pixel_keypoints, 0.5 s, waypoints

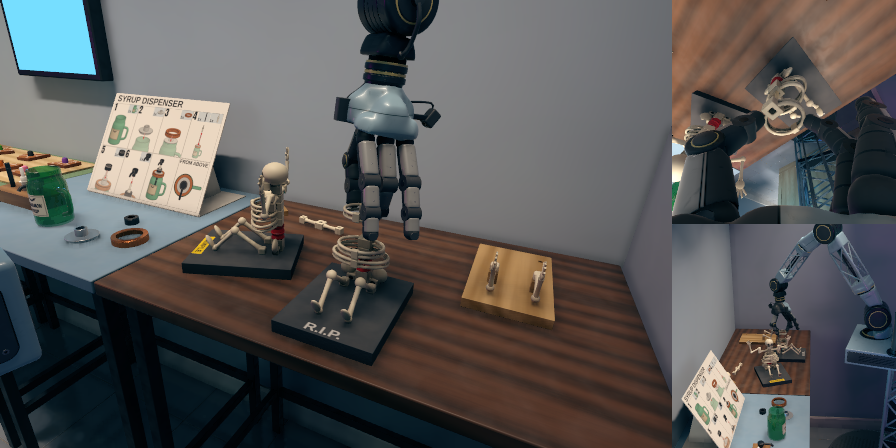R 43 -33 622, -13 93 35, 32 37 -87, 51, tips 0 -38 175, 30 101 174, 0 37 177, -30 99 175. Camera 380, 3 -92 -38

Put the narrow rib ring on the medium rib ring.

R537387524519489512533509534t500523494i500500500m500465489r500500500
